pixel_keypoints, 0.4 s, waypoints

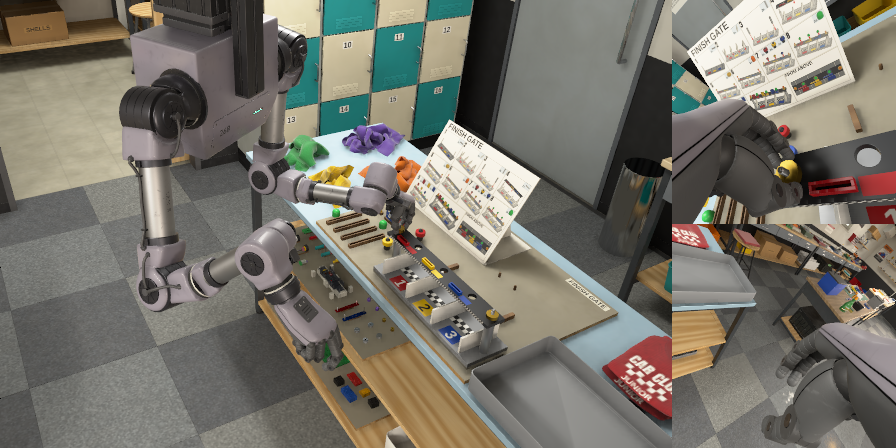R -38 239 1201, -5 82 57, 87 32 -39, 43, tips 15 18 124, 23 76 125, 5 76 125, -11 40 65, -27 38 59. L 180 8 1837, -5 82 56, -62 42 -66, 23, tips 15 -28 124, 22 -66 125, 5 -66 125, -11 -40 66, -27 -38 59. Base. Camera 1203, 4 -82 -57

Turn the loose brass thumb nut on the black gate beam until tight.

R480619501465684500492702501t500500500i500501500m500500500r500500500l500500500 L567448500558503508567503493t502474490i499512496m500512495r500500495l500500496
